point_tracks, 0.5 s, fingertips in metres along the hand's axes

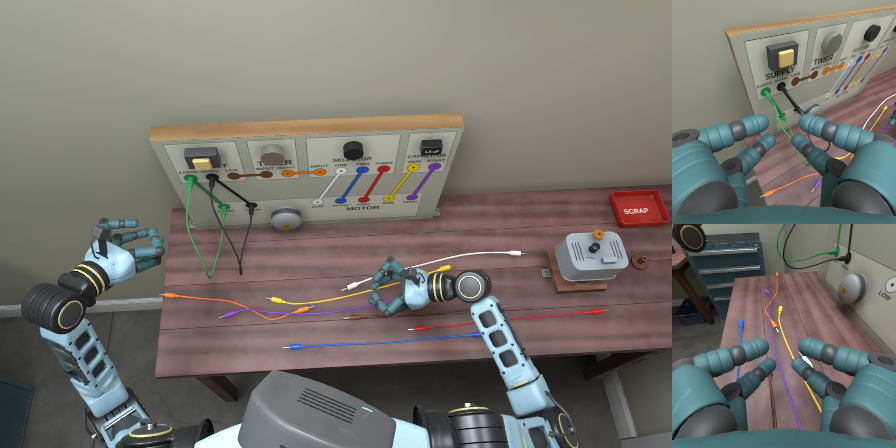R 80 147 1137, -90 10 43, 12 -88 46, 25, tips 19 -21 109, 19 21 110, -19 16 131, -19 -17 131. L -347 13 958, 40 -53 75, 90 40 -20, 25, tips 19 20 109, 19 -21 109, -19 -17 131, -19 16 131. Base. Camera 1996, 0 -46 -89
0: (423.8, 287.1, 1.086)
1: (370.2, 299.1, 1.127)
2: (372.0, 280.0, 1.148)
3 thumb: (0.019, -0.021, 0.109)
4 index: (0.019, 0.021, 0.110)
5 middle: (-0.019, 0.016, 0.131)
6 ring: (-0.019, -0.017, 0.131)
10: (101.3, 268.3, 0.868)
11: (158.9, 234.8, 0.953)
12: (138.8, 225.2, 0.962)
13 thumb: (0.019, 0.020, 0.109)
14 index: (0.019, -0.021, 0.109)
15 middle: (-0.019, -0.017, 0.131)
16 ring: (-0.019, 0.016, 0.131)
base: (0.000, 0.000, 0.000)

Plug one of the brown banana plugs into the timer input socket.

0: (404.8, 299.1, 1.140)
1: (356.1, 319.1, 1.171)
2: (354.4, 300.2, 1.192)
4 index: (0.019, 0.020, 0.110)
10: (100.9, 269.0, 0.867)
11: (158.7, 235.7, 0.953)
12: (138.7, 225.9, 0.962)
15 middle: (-0.019, -0.018, 0.131)
